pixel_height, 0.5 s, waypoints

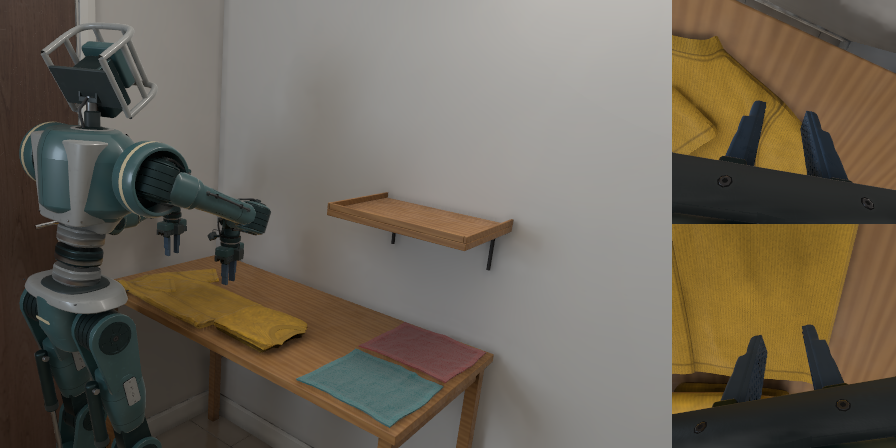R -307 667 1776, -1 100 0, 36 0 93, 34. L -570 669 2033, 1 100 2, 48 -2 88, 34. Base. Camera 754, 2 24 97, 100 -8 0

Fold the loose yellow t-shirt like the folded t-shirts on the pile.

R229278083499514501500 L173250083499499501500 B500500500
